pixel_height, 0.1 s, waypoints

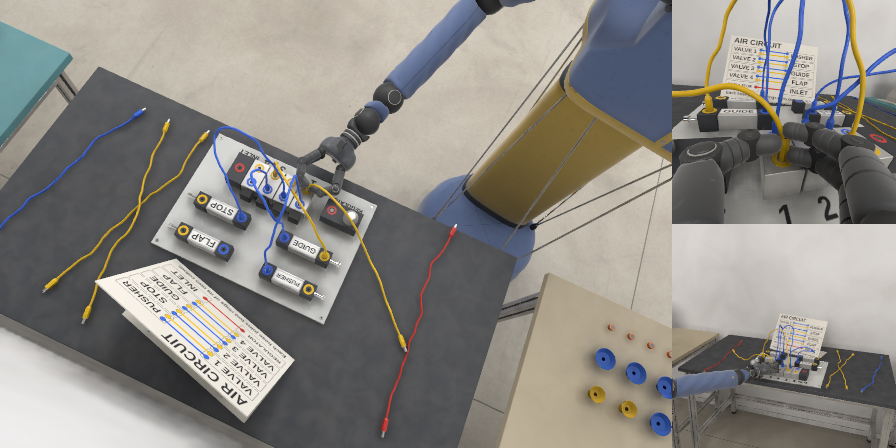R 39 1177 507, -64 15 -76, -77 -6 64, 1, tips 0 -14 157, 15 7 162, -15 14 160. Base. Camera 1251, 10 94 32, 99 -10 0

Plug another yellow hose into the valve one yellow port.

R305188073500500500499t500515491i500483488m500485492 B500500500
